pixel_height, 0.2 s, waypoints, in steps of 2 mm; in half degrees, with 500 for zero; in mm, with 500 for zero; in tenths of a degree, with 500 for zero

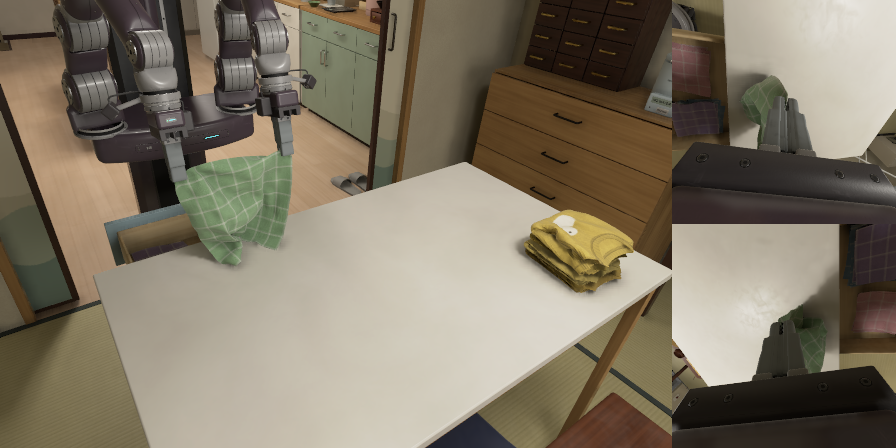R -288 420 782, 13 97 -21, -51 25 82, 2. L -93 418 908, 14 96 -22, 52 -26 -81, 3. Base. Camera 1420, 2 56 83, 100 -4 0

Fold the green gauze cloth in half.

R175166509495500497498 L286140511495500496502 B500500500
